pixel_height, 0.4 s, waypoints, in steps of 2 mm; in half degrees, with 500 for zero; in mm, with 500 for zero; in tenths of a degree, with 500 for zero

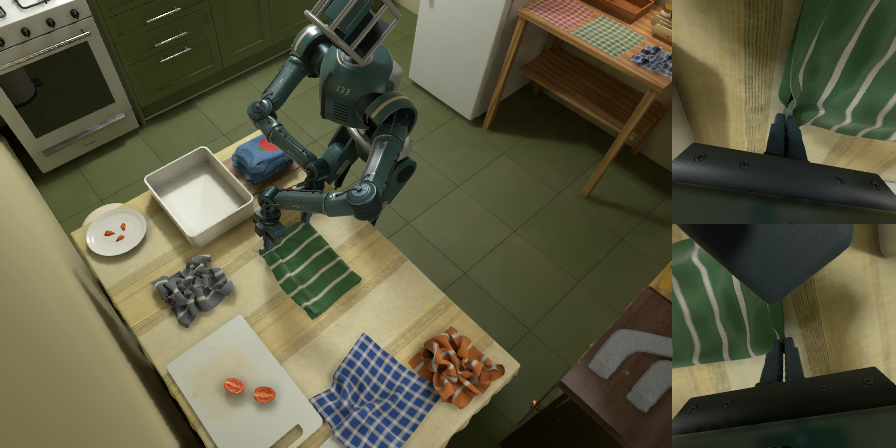R -95 1360 983, -22 95 -21, -65 2 76, 5. L -215 1362 877, -13 98 -15, 65 -3 -76, 3. Base. Camera 2180, 1 82 58, 100 -1 0

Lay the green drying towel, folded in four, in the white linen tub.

R301189485503494502499 L262219485504493500501 B500500500
